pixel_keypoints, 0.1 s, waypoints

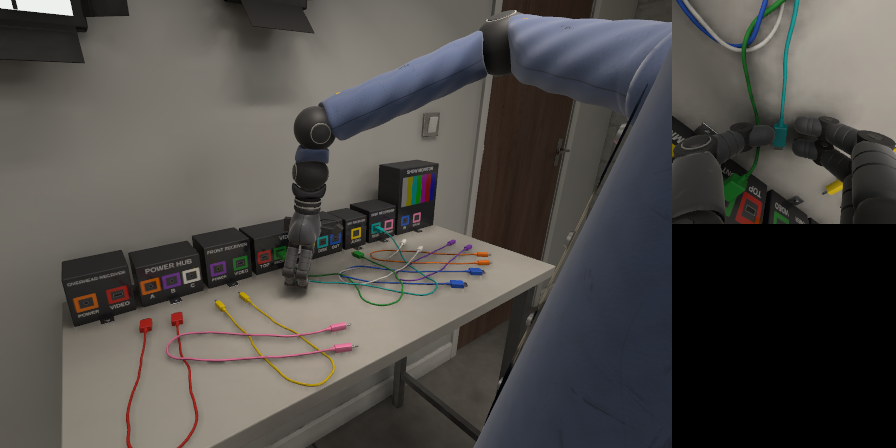R -86 134 876, -11 93 35, -14 33 -93, 20, tips 0 -22 158, 15 21 159, -15 21 159. Base. Camera 423, 0 -95 -33

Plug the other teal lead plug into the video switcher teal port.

R468515496465576499462591491t500500500i500500501m500500501 B500501500
